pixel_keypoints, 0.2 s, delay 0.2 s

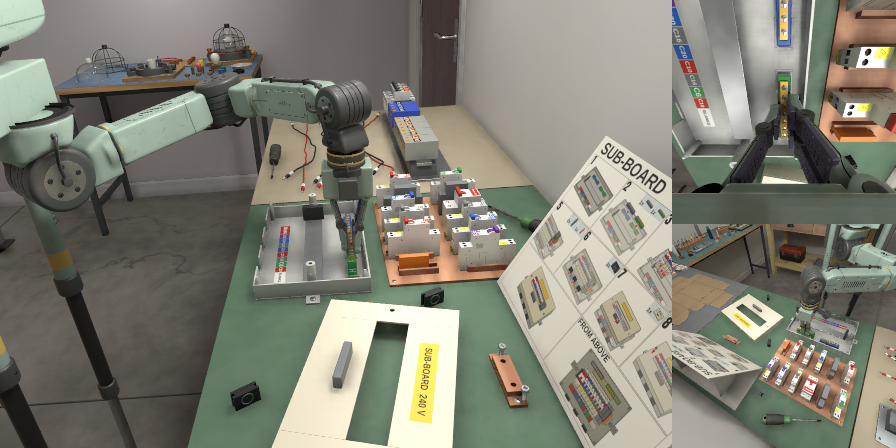R 26 29 958, 6 88 46, 100 -6 -1, 8. Base. Camera 527, -6 -88 -47

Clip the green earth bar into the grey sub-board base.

R510438505508530505519529505
